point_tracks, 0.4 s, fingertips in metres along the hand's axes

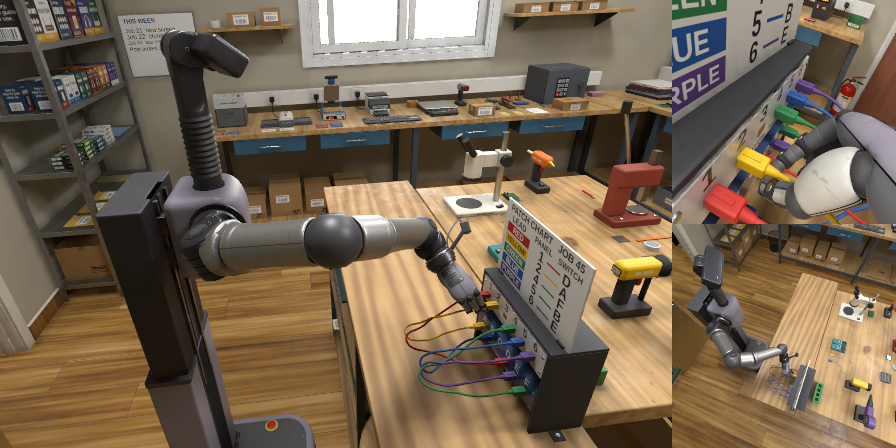R 308 174 866, 60 67 43, 11 47 -88, 0, tips 12 32 104, 14 48 105, 6 37 57, -8 35 50. Base. Camera 737, -4 -88 -47
0: (453.7, 270.0, 0.814)
1: (478.9, 302.3, 0.874)
2: (482.9, 308.4, 0.857)
3 thumb: (0.012, 0.032, 0.104)
4 index: (0.014, 0.048, 0.105)
5 middle: (0.006, 0.037, 0.057)
6 ring: (-0.008, 0.035, 0.050)
base: (0.000, 0.000, 0.000)

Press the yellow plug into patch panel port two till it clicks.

0: (452.9, 270.0, 0.811)
1: (476.9, 300.0, 0.878)
2: (483.9, 310.5, 0.848)
3 thumb: (0.013, 0.021, 0.105)
4 index: (0.012, 0.059, 0.105)
5 middle: (0.006, 0.036, 0.061)
6 ring: (-0.008, 0.034, 0.056)
